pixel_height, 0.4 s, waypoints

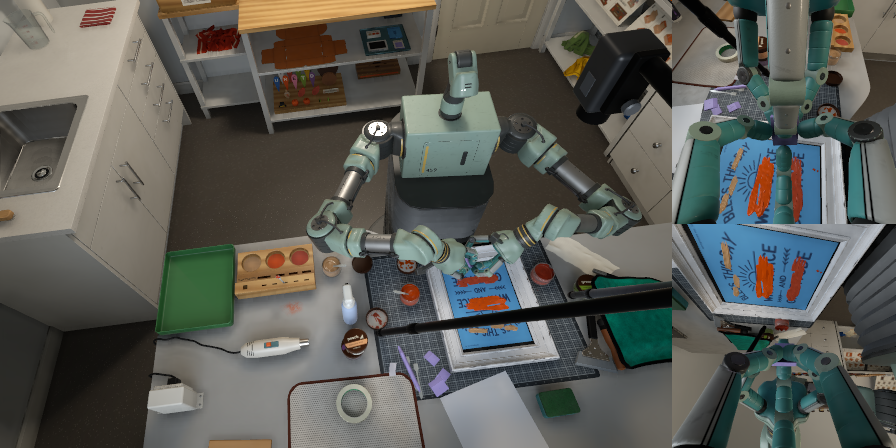R 301 1034 507, 63 76 15, 16 -32 94, 2, tips 0 -9 146, 6 2 146, -10 6 147. L 315 1051 510, -74 65 -17, -51 -38 77, 28, tips 0 25 133, 19 -12 132, -17 -10 132. Base. Camera 1280, -6 84 53, 100 7 0

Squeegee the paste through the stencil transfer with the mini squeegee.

R466263246500500500498t500512494i485493491m517490490 L470264229500500500485t500498499i498502499m501500499 B500500500
